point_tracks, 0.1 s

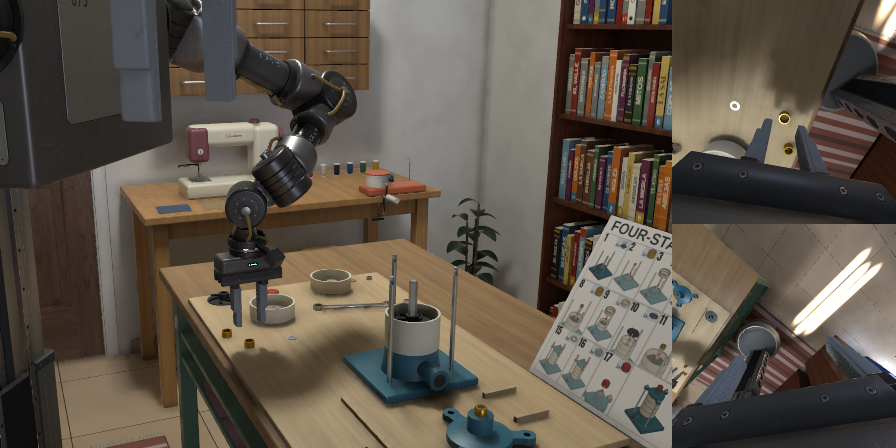R -95 -84 473, 0 97 26, -22 25 -94, 110. L -155 167 1344, 0 97 26, -89 11 -43, 33. Base. Camera 579, 0 -97 -26
0: (174.5, -116.2, 0.442)
1: (221.7, 82.2, 0.534)
2: (136.0, 99.9, 0.412)
10: (246.7, 252.3, 1.312)
11: (234.3, 318.7, 1.332)
12: (262.4, 313.7, 1.355)
base: (0.000, 0.000, 0.000)

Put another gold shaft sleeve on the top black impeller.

0: (175.6, -115.1, 0.441)
1: (222.7, 83.4, 0.533)
2: (137.1, 101.6, 0.411)
10: (246.7, 256.5, 1.314)
11: (234.3, 322.8, 1.334)
12: (262.3, 317.8, 1.357)
